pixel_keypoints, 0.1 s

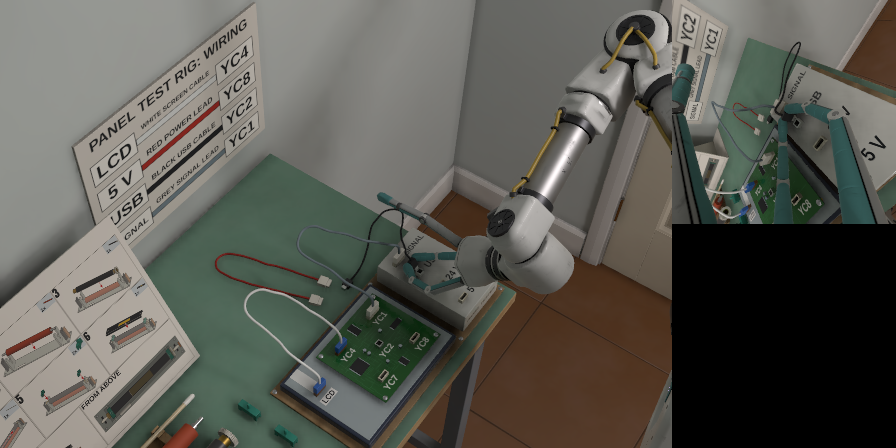R 131 63 1707, -59 3 80, 48 81 33, 90, tips 0 -132 181, 11 1 199, -10 4 200. Base. Camera 1437, 0 -63 -78

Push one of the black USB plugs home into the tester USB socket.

R625555499564523501589588497t500500500i483498494m516498495 B500500500
